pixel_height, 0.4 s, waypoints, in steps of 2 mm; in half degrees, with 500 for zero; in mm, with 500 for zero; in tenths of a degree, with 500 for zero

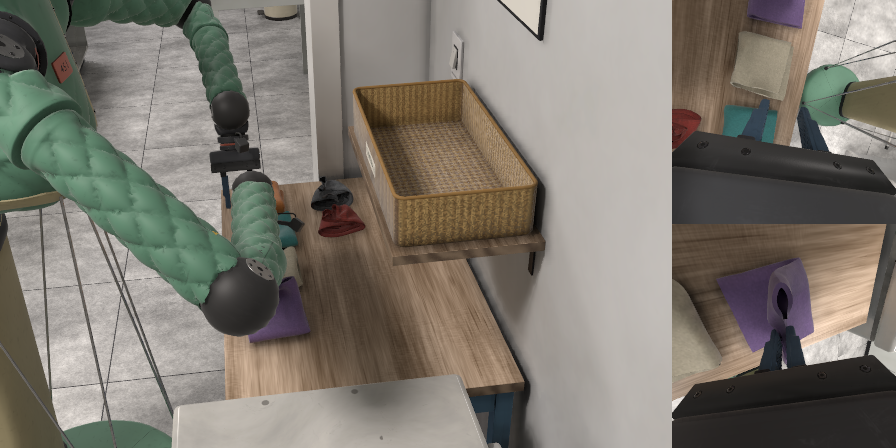R -184 1014 1414, 7 92 -38, 18 -39 -90, 8. L -251 931 1646, 5 93 -38, -99 0 -14, 40. Base. Camera 1871, -2 52 86, 100 3 0

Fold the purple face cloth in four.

R263293418491500498497 L239201470500500500500 B500500500
